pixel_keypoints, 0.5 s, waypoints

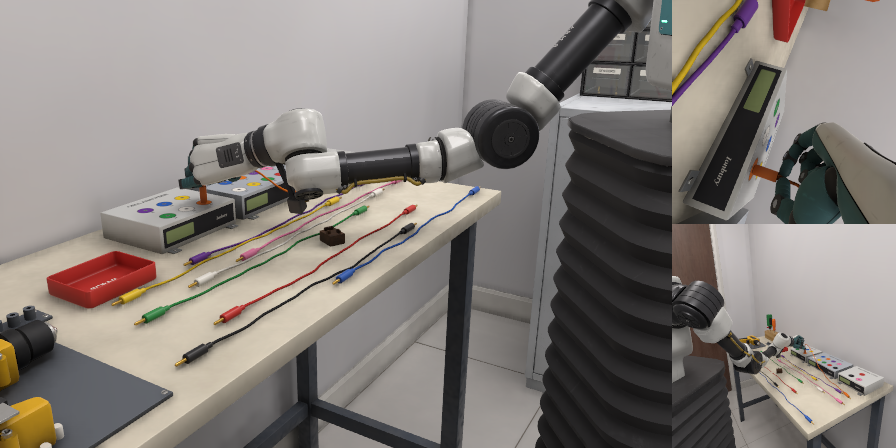R -233 -72 1140, -48 17 86, -85 15 -51, 0, tips 18 38 106, 20 54 108, 7 45 63, -10 43 56, -22 42 51. Base. Camera 390, -1 -94 -33

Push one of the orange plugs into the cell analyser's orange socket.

R390396493375423496360426493t500492501i499509500m500500502r500500500l500499501 B500500501
